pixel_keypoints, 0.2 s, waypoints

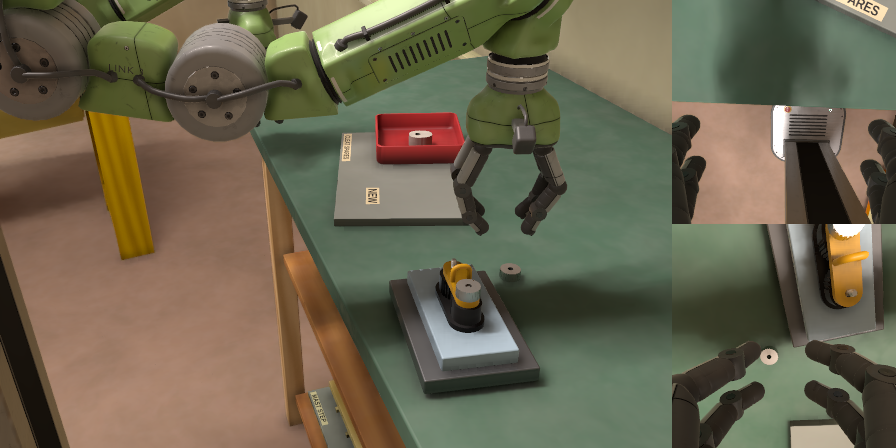R 185 -11 784, 3 87 50, -100 0 7, 34, tips 19 -25 147, 18 25 147, -18 25 147, -18 -25 147. L -128 -199 1143, 3 87 50, 30 47 -83, 126, tips 18 74 147, 18 -74 147, -18 -74 147, -18 74 147. Base. Camera 491, -3 -87 -50

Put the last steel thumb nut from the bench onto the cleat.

R678357552690498552648501546i500500500m500500500r500500500 L414204500430338500412295500 B500500500
